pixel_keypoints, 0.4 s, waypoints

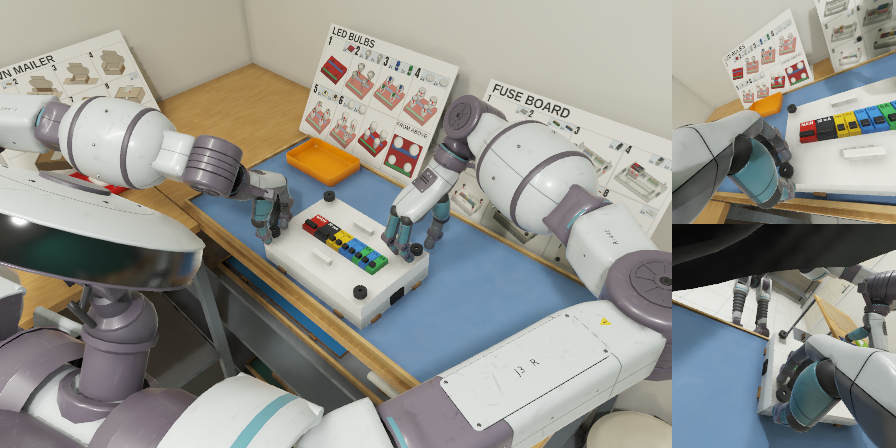R 156 41 1062, 5 74 67, -90 32 -29, 30, tips 22 33 153, 34 83 154, 9 83 154. L -128 8 1125, 6 76 64, -35 62 -70, 31, tips 21 -32 153, 34 -83 154, 9 -84 154. Camera 824, -6 -76 -65

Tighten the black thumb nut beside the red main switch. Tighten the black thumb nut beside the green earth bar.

R582458503584524506575541496t500505500i500493500m500495500 L429434499438514504436497497t500496500i500509500m500508500
